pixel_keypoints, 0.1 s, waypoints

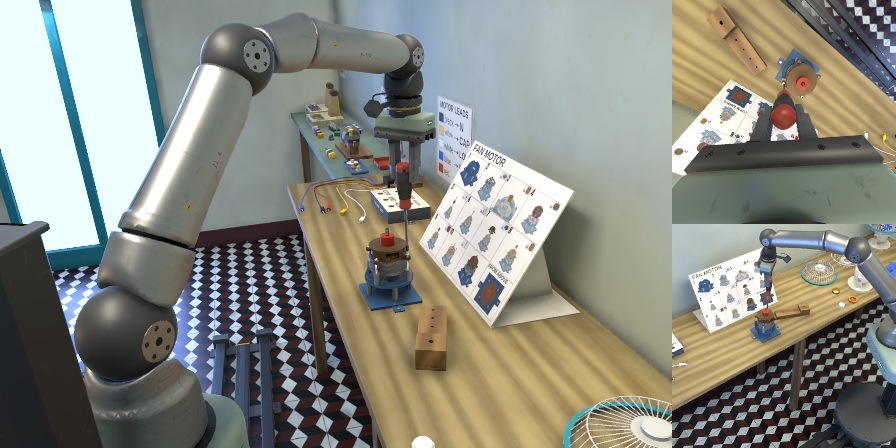R 136 -98 1079, 7 92 38, -76 -20 62, 31. Base. Camera 610, -7 -92 -38

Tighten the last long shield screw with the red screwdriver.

R567333498578424508558424488 B500500500
